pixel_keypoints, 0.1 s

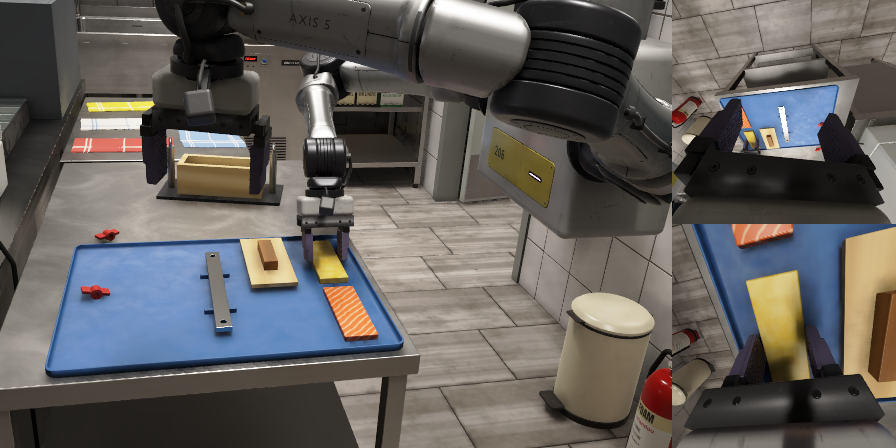R -19 53 1265, 1 99 11, -97 3 -23, 51. L -132 -53 716, -7 91 40, -99 -10 5, 94. Base. Camera 1415, 6 -92 -39

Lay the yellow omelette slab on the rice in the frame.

R488444500506541499470543500 L371246500 B500500500
